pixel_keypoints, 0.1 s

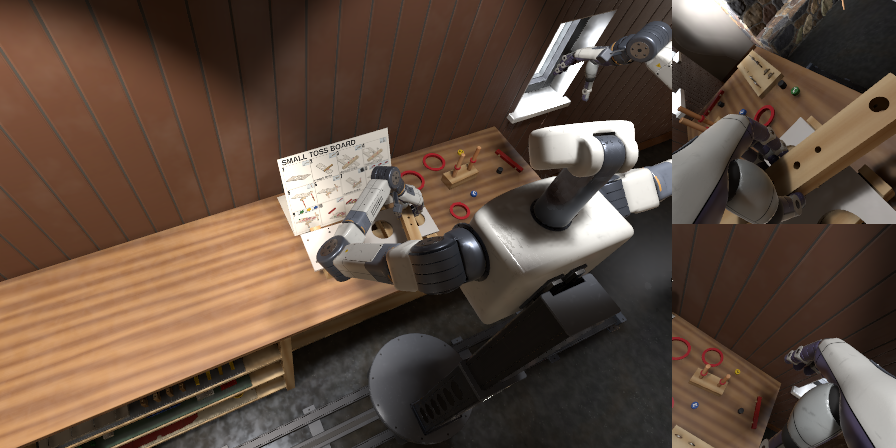R 668 -398 1220, -6 54 84, -40 -78 48, 96, tips 15 -12 123, 21 106 124, 4 106 125, -13 107 122, -28 104 102. L 245 -34 1486, -6 54 84, -99 10 -14, 35, tips 16 -21 124, 20 -70 126, 4 -70 125, -13 -70 122, -28 -67 110. Base. Camera 1362, 6 -54 -84

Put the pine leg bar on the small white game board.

R756233500 L574456525562488523572484524t500477494i500513497m500506498r500502499l500501500 B500500500
